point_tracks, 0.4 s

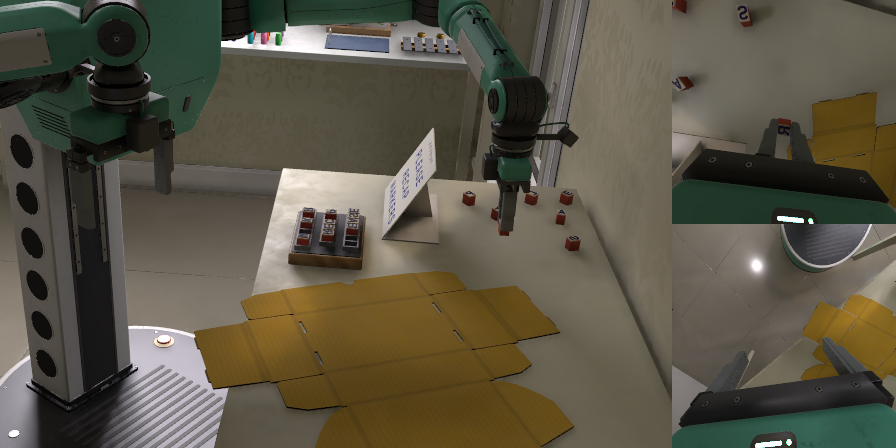R -250 -29 1055, -6 88 47, 59 -35 73, 110. L 282 -6 1468, -1 90 43, -3 43 -90, 19. Base. Camera 754, 6 -88 -47
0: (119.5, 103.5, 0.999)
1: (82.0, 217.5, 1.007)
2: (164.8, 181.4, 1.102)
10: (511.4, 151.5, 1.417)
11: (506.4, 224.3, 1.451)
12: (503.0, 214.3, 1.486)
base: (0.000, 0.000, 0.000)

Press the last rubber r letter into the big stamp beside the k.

0: (119.6, 103.6, 0.998)
1: (82.0, 217.6, 1.007)
2: (164.9, 181.4, 1.102)
10: (431.9, 138.5, 1.425)
11: (426.9, 209.3, 1.465)
12: (432.8, 205.5, 1.480)
